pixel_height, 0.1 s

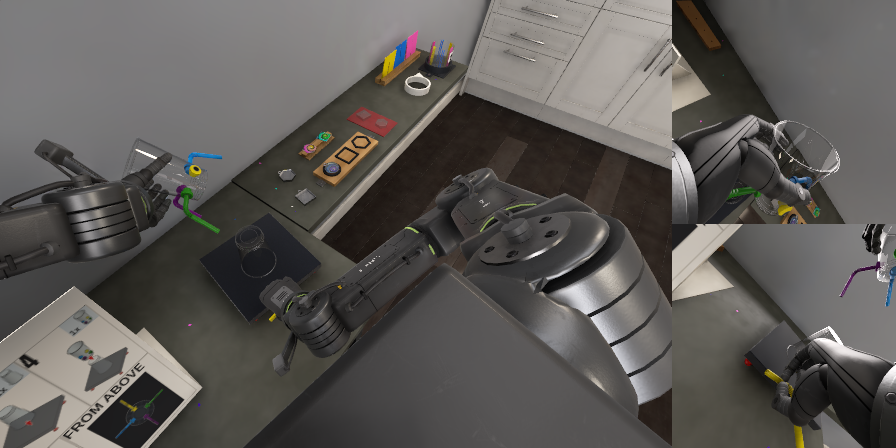R -108 621 234, -4 99 15, -74 -13 66, 0, tips 15 32 89, 16 45 91, 6 38 52, -9 35 47, -18 35 43. L -279 371 358, 19 23 96, 64 -77 6, 57, tips 13 -1 105, 18 -70 106, 4 -71 106, -11 -67 102, -23 -69 92. Base. Head -41 54. Camera 701, 0 81 58, 100 0 0

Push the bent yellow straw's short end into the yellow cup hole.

R280285119520502504500t502513492i503486490m500500500r500500500l500500500 L160173329501499498485t501459494i499523496m500511498r500505500l500500500 B500500500 E501500
